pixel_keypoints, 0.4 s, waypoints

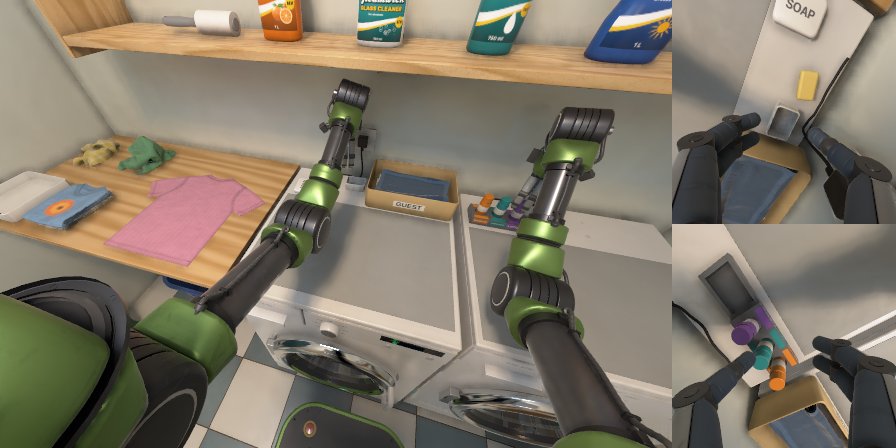R 519 -71 675, 0 69 73, -66 55 -52, 62, tips 0 -40 145, 12 39 146, -12 39 146. L 34 -225 825, 0 63 78, -7 -77 63, 52, tips 0 35 145, 12 -33 146, -12 -34 146. Base. Camera 583, 0 -68 -73

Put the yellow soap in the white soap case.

R713403500689451497683470503t500500500i500499500m500499500 L511349500508389503510410496t500500500i500500500m500500500 B500558501
